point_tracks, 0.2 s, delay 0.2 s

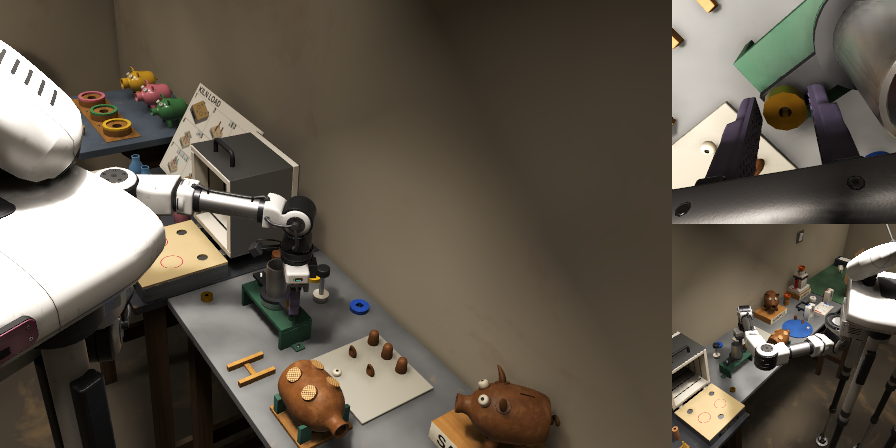R -95 173 1417, -9 84 53, -15 -54 83, 35. Base. Camera 1012, 8 -84 -53
0: (294.7, 257.2, 1.353)
1: (292.9, 310.3, 1.394)
2: (290.4, 294.1, 1.440)
base: (0.000, 0.000, 0.000)

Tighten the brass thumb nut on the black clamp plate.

0: (295.0, 256.7, 1.354)
1: (296.9, 309.8, 1.395)
2: (286.9, 293.9, 1.439)
